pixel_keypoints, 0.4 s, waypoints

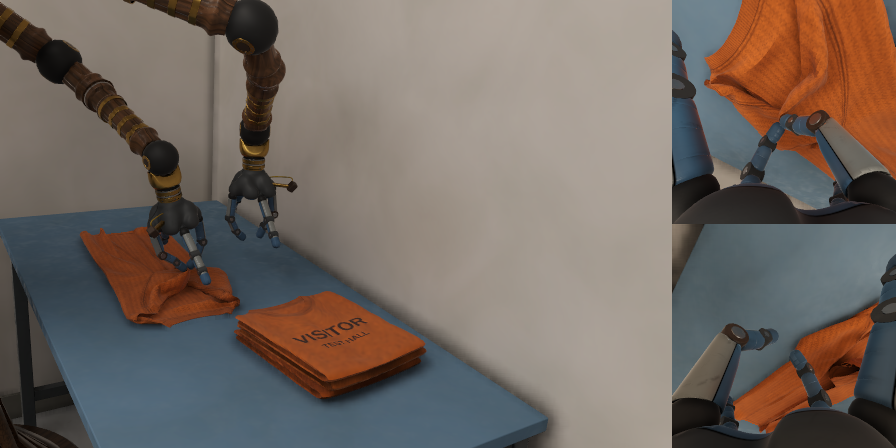R -231 24 1787, -7 95 30, -84 10 -53, 30, tips 0 -25 179, 146 0 158, 0 25 179, -146 0 158. L -376 103 1637, 10 91 41, -83 30 -46, 0, tips 0 5 176, 146 0 157, 0 -12 176, -146 0 157. Base. Camera 1489, 7 -95 -30

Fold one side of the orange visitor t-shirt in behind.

R416448500424510501405513499i500500500m500500500r500500500 L345506501352572502360567502t500488492i500500500m500514492r501500500 B500500500
